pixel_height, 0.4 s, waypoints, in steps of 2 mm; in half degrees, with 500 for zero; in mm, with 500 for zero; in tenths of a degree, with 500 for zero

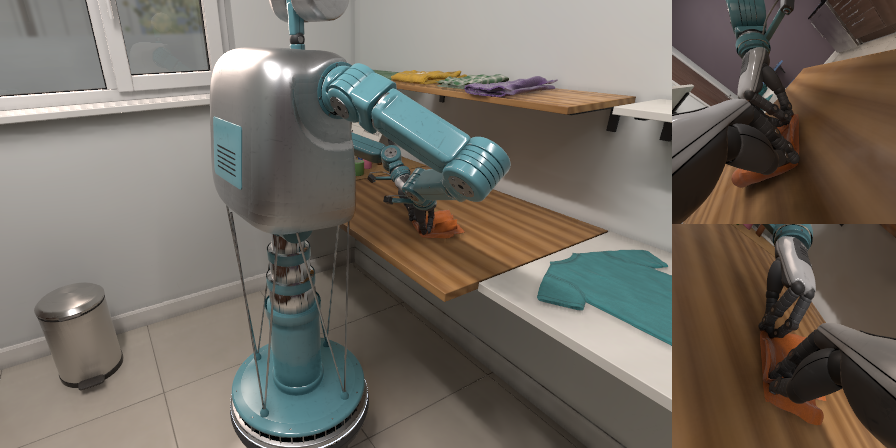R 249 530 1123, 9 99 12, 42 -15 89, 0, tips 15 39 124, 22 50 126, 4 47 125. L 231 532 1213, 18 94 -30, -32 34 88, 0, tips 11 -51 121, 20 -41 122, 4 -54 128. Base. Camera 1328, -1 41 91, 100 2 0

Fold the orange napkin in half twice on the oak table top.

R424229398500500500500t506538478i496472484m502486491 L412216398t509472483i498517490m500518490 B500500500
